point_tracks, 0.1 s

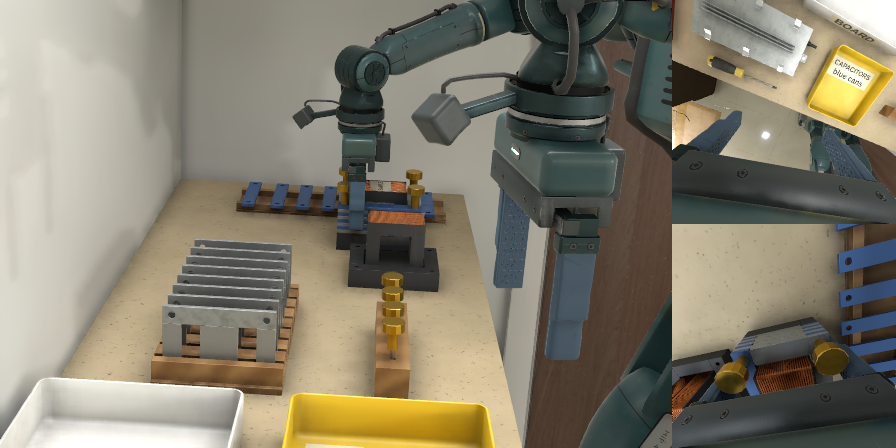R 31 -22 1649, -3 95 32, 4 -32 95, 101. L 135 54 763, -5 95 32, -14 -32 94, 110. Base. Camera 553, 5 -95 -32
0: (358.7, 128.9, 1.610)
1: (355.2, 221.3, 1.592)
2: (356.7, 195.8, 1.706)
10: (553.0, 130.9, 0.724)
11: (506.3, 267.6, 0.824)
12: (564.8, 342.3, 0.702)
base: (0.000, 0.000, 0.000)

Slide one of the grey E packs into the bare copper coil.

0: (327.3, 124.5, 1.604)
1: (322.0, 215.3, 1.592)
2: (325.2, 193.7, 1.692)
10: (549.3, 131.5, 0.724)
11: (503.4, 268.3, 0.823)
12: (561.4, 343.0, 0.702)
